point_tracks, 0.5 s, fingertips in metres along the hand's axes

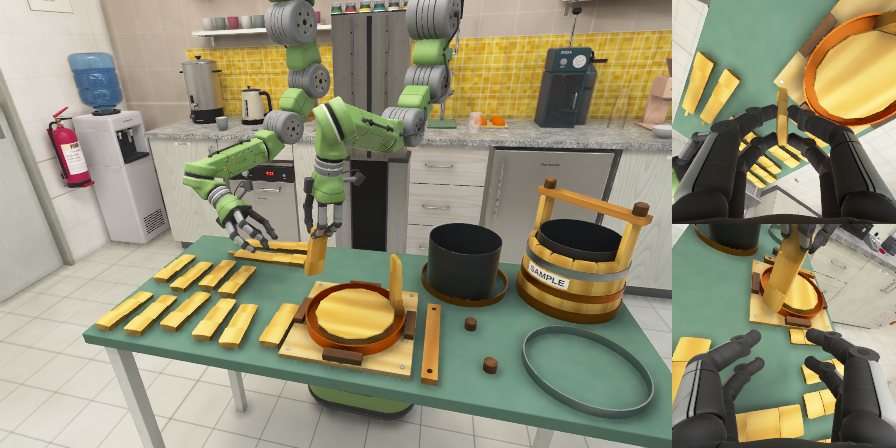R -184 44 947, 70 68 -21, -32 3 -95, 49, tips 18 -33 146, 18 32 146, -18 33 147, -18 -32 147. L -36 13 863, -13 83 54, 42 54 -73, 7, tips 19 10 147, 18 -13 147, -18 -12 147, -18 11 146. Base. Camera 1370, -4 -90 -43
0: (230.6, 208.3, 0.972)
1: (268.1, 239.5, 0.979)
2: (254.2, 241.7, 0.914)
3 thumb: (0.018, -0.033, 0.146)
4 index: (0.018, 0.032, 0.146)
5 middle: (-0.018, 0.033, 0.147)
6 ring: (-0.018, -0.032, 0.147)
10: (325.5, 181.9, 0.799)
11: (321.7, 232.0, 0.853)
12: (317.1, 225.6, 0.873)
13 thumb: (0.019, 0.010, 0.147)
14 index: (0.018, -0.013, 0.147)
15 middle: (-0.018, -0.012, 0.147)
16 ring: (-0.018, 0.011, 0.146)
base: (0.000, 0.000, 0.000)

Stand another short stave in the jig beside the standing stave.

0: (226.3, 203.8, 0.950)
1: (246.1, 246.6, 0.994)
2: (251.0, 245.7, 0.931)
3 thumb: (0.018, -0.032, 0.146)
5 middle: (-0.018, 0.032, 0.147)
10: (357.1, 180.5, 0.800)
11: (352.7, 231.6, 0.851)
12: (354.6, 227.3, 0.867)
13 thumb: (0.018, -0.001, 0.143)
14 index: (0.018, 0.001, 0.141)
15 middle: (-0.018, 0.001, 0.141)
16 ring: (-0.018, -0.002, 0.141)
